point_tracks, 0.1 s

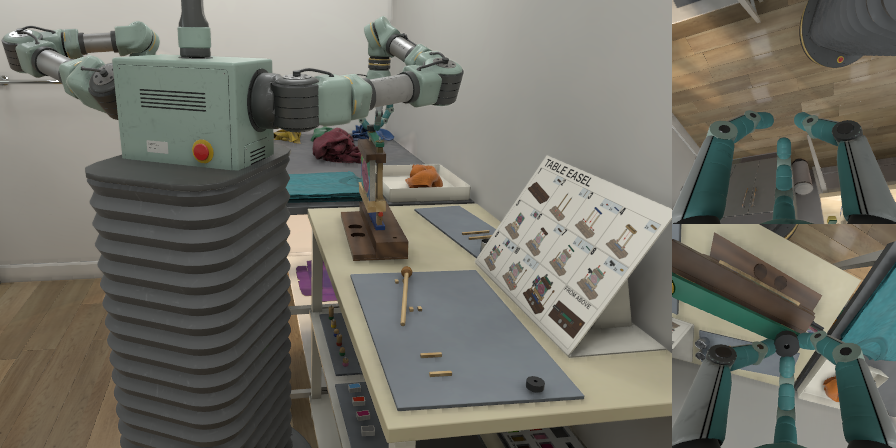R 112 -274 1586, -2 94 35, -3 -35 94, 20, tips 0 -18 144, 24 11 147, -5 7 142. L -526 -268 1609, -2 94 33, 44 31 -84, 29, tips 0 22 147, 19 -11 147, -20 -11 147. Base. Camera 571, 2 -94 -33
0: (377.7, 79.6, 1.544)
1: (376.2, 125.3, 1.567)
2: (374.8, 122.7, 1.605)
3: (0.000, -0.018, 0.144)
4: (0.024, 0.011, 0.147)
5: (-0.005, 0.007, 0.142)
10: (143.9, 83.6, 1.570)
11: (149.2, 128.9, 1.589)
12: (146.4, 126.0, 1.630)
13: (0.000, 0.022, 0.147)
14: (0.019, -0.011, 0.147)
15: (-0.020, -0.011, 0.147)
base: (0.000, 0.000, 0.000)

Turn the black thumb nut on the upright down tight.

0: (377.7, 79.3, 1.543)
1: (376.3, 125.1, 1.566)
2: (374.9, 122.5, 1.604)
3: (0.000, -0.019, 0.144)
4: (0.025, 0.012, 0.147)
5: (-0.007, 0.005, 0.141)
10: (143.8, 83.6, 1.570)
11: (149.1, 128.9, 1.589)
12: (146.3, 126.0, 1.630)
15: (-0.019, -0.011, 0.146)
